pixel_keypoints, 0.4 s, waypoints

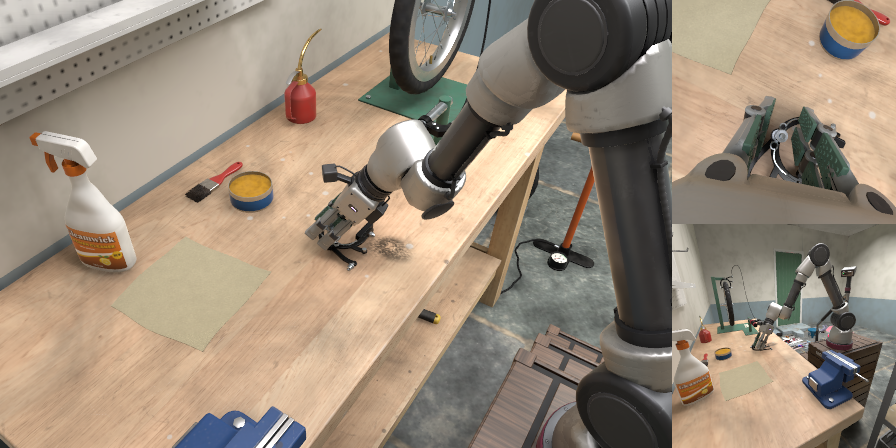R -20 9 1055, -54 50 68, 38 -58 73, 34. Camera 755, 0 -75 -67

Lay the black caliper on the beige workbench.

R525461508483525507494500507
